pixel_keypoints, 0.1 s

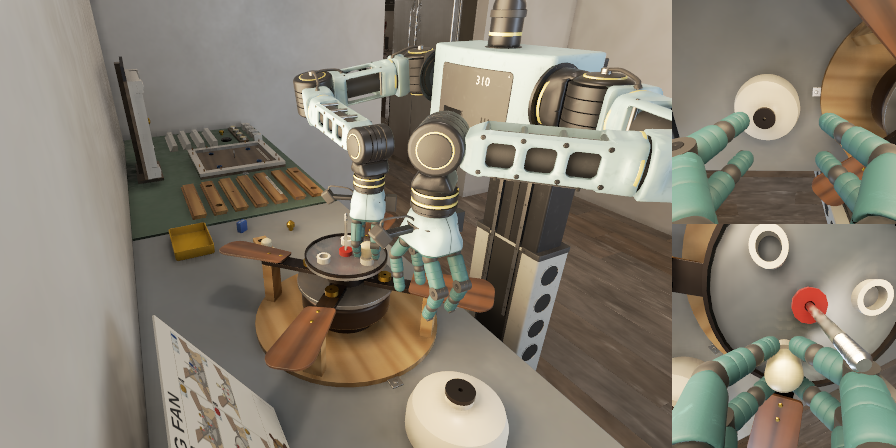R 64 52 878, 1 89 45, 18 -45 88, 6, tips 19 -11 131, 19 12 131, -19 12 131, -19 -12 131. L 127 99 620, 1 89 46, -42 -41 81, 55, tips 19 36 131, 19 -35 131, -19 -35 131, -19 36 130. Base. Camera 631, -1 -89 -46

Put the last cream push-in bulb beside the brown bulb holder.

R532456500529540503531533497t500505500i500495500m500501500r500499499 L594490500573582497602622503t500500500i500500500m500500500r500500500
